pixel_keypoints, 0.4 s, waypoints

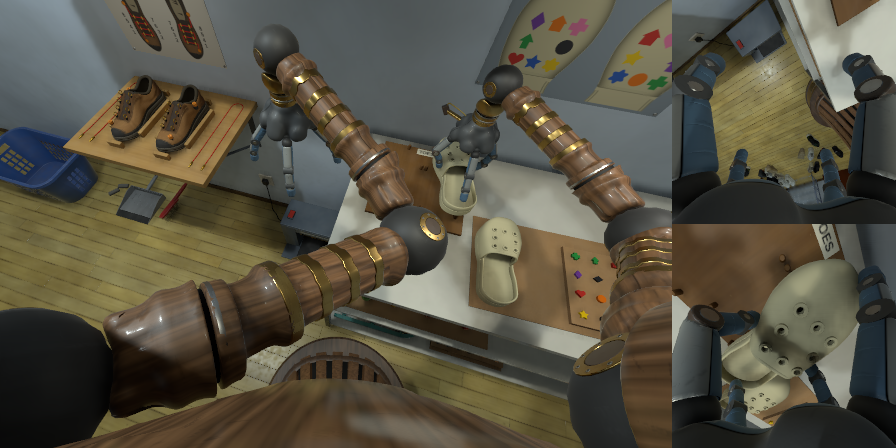R 384 -186 928, 0 48 88, 100 6 -4, 92, tips 0 -55 178, 124 0 173, 0 56 178, -126 0 173. L -107 -178 783, 0 48 87, 100 3 -2, 195, tips 0 110 179, 110 0 179, 0 -110 179, -110 0 179. Base. Camera 856, 0 -48 -88

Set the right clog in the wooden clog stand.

R629374534599410535629419526t500533487i497500502m501454480r497500498 L453345500 B500500500
